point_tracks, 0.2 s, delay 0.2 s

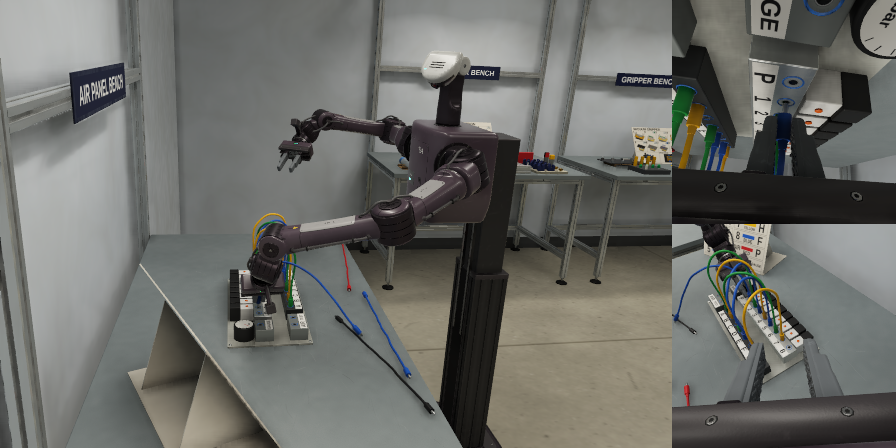R -171 -193 1922, -32 68 -66, -94 -15 31, 33. L -213 204 1559, -21 48 85, -97 4 -26, 12. Base. Camera 742, 5 -95 -30
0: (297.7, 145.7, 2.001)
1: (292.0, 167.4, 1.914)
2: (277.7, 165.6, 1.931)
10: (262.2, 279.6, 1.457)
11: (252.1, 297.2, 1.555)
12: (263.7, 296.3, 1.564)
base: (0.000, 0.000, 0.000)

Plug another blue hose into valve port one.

0: (297.8, 145.6, 2.001)
1: (292.0, 167.4, 1.914)
2: (277.8, 165.6, 1.930)
10: (262.2, 282.5, 1.460)
11: (254.3, 299.7, 1.559)
12: (261.5, 299.1, 1.565)
